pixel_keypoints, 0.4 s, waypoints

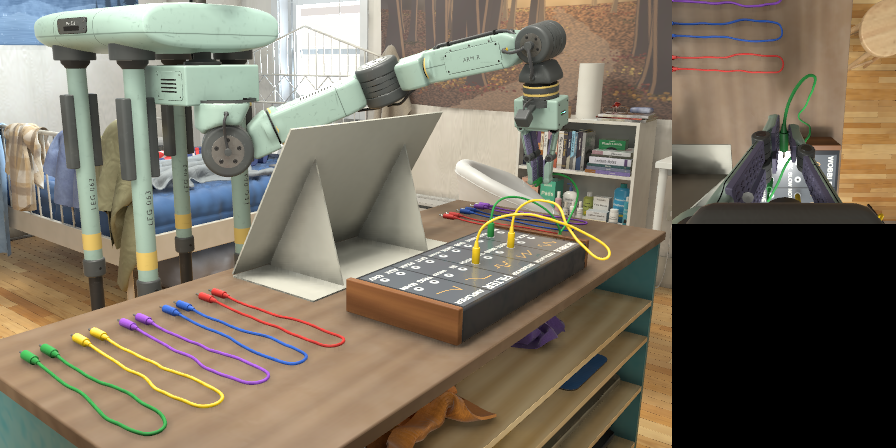R 393 -96 1266, 12 92 37, 75 16 -64, 11. Base. Camera 368, 0 -97 -24

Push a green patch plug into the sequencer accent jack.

R691394515686482513699485516 B500500500
